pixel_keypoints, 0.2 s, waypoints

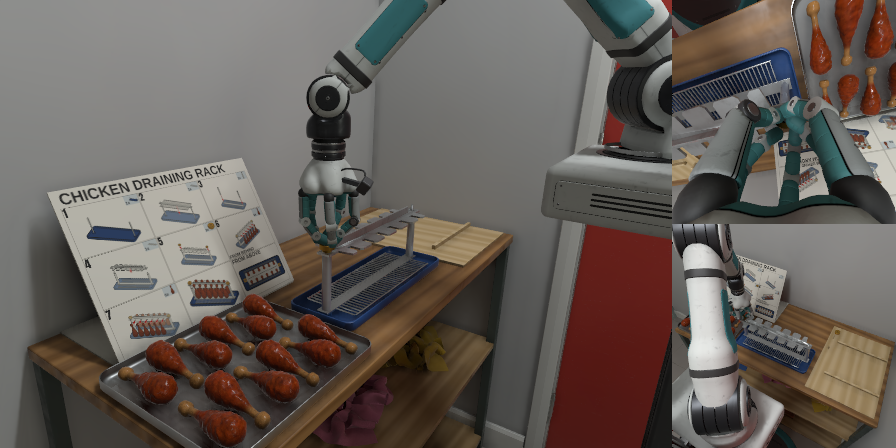R -14 26 876, -1 95 31, -96 -9 26, 12, tips 0 -12 144, 12 -11 144, 11 2 141, 6 18 141, -17 9 143. Base. Camera 1234, 2 -95 -30

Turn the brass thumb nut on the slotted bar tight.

R492426502495524498487520504t500506498i492510495m491502498r492486497l512489496 B500500500
